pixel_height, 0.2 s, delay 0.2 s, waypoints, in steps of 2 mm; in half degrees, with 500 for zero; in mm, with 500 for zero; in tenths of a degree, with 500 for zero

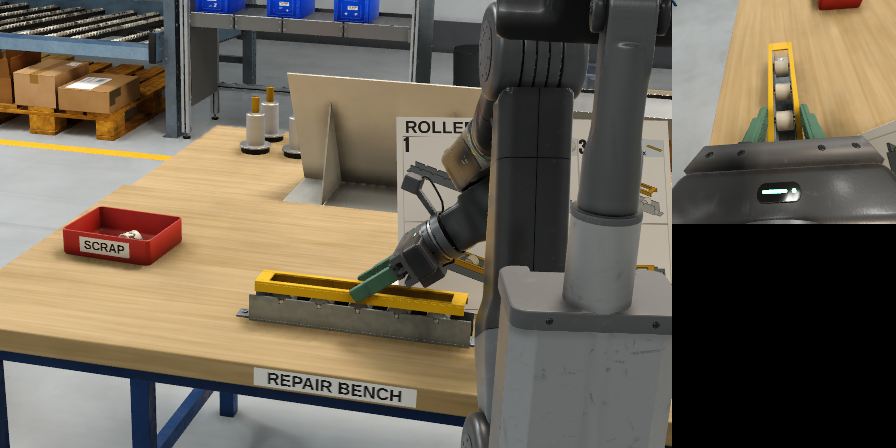R 56 602 1454, -77 62 19, 24 0 97, 44. Base. Camera 1520, 1 33 94, 100 -3 0

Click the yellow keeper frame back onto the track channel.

R363293453500501500490 B500500500
